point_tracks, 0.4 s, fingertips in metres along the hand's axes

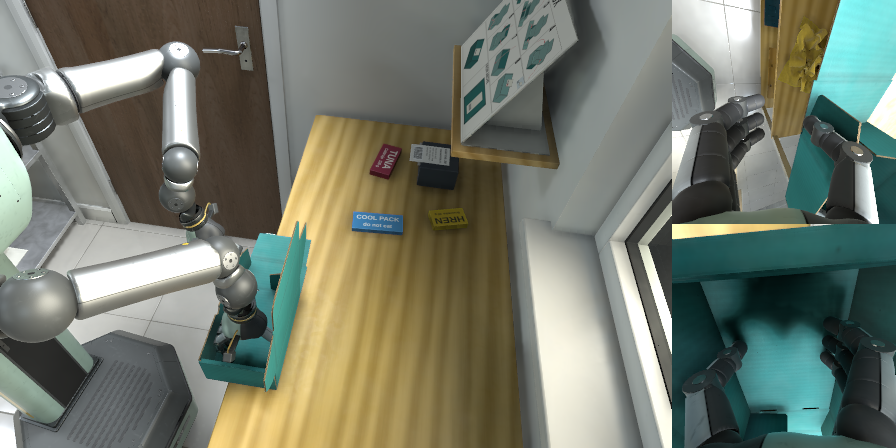R -190 270 1070, -2 65 76, -99 -13 8, 88, tips 0 -53 145, 23 52 147, 0 53 147, -23 52 147. L -276 101 1207, 32 70 64, 93 -12 -33, 46, tips 0 32 145, 23 -30 146, 0 -31 146, -23 -31 147. Base. Camera 1810, 1 -65 -76
0: (243.1, 317.3, 0.979)
1: (273.6, 348.1, 1.065)
2: (226.2, 340.6, 1.075)
3 thumb: (0.000, -0.053, 0.145)
4 index: (0.023, 0.052, 0.147)
5 middle: (0.000, 0.053, 0.147)
6 ring: (-0.023, 0.052, 0.147)
10: (201.7, 229.9, 1.131)
11: (236.6, 261.8, 1.196)
12: (214.2, 264.2, 1.218)
13 thumb: (0.000, 0.032, 0.145)
14 index: (0.023, -0.030, 0.146)
15 middle: (0.000, -0.031, 0.146)
16 ring: (-0.023, -0.031, 0.147)
base: (0.000, 0.000, 0.000)

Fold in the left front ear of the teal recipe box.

0: (242.1, 320.6, 0.987)
1: (272.4, 351.1, 1.073)
2: (225.9, 344.1, 1.082)
4 index: (0.023, 0.055, 0.147)
5 middle: (0.000, 0.052, 0.147)
6 ring: (-0.023, 0.055, 0.147)
10: (224.2, 243.5, 1.098)
11: (253.6, 275.3, 1.175)
12: (228.9, 274.9, 1.191)
13 thumb: (0.000, 0.033, 0.145)
14 index: (0.023, -0.031, 0.147)
16 ring: (-0.023, -0.030, 0.147)
